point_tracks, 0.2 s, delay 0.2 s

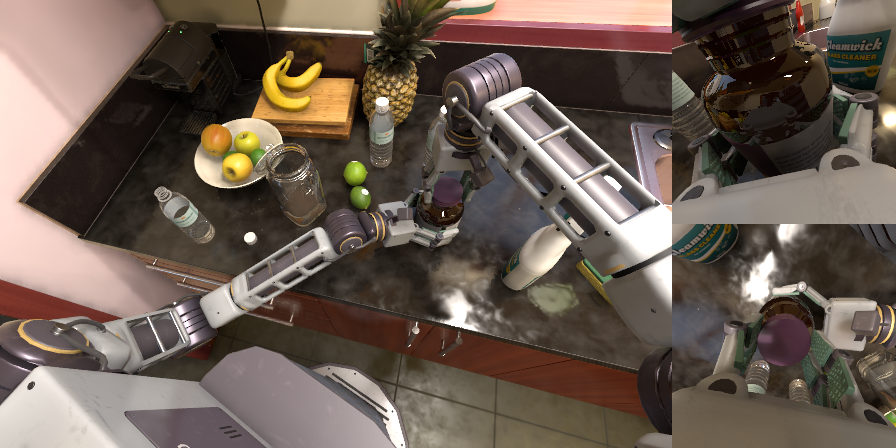R 220 -71 633, 11 48 87, -99 3 11, 62. L 236 -18 731, 94 -15 30, 29 82 -49, 96. Camera 726, -11 -48 -87
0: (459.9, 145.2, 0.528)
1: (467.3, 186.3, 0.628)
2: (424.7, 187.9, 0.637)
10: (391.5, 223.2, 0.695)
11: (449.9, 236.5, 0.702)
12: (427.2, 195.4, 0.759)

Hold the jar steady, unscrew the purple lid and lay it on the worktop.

0: (467.4, 139.9, 0.498)
1: (471.4, 184.4, 0.598)
2: (431.6, 185.2, 0.607)
10: (391.4, 223.2, 0.696)
11: (451.4, 239.4, 0.699)
12: (425.7, 193.0, 0.764)
